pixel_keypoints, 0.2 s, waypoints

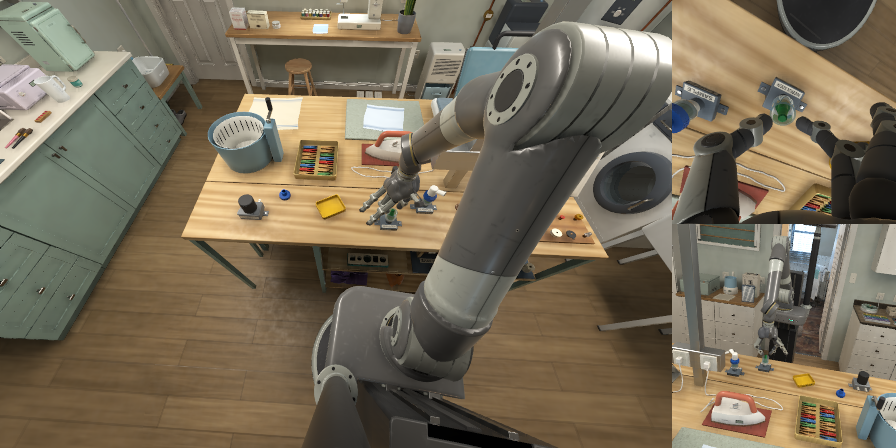R 217 -63 842, 0 50 87, -93 31 -18, 31, tips 0 -28 176, 30 114 165, 0 27 178, -30 115 165. Base. Camera 819, 0 -50 -87

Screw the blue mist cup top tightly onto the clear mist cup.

R560436483559464486545471483t500497500i500509494m500502500r500509493 B500500501
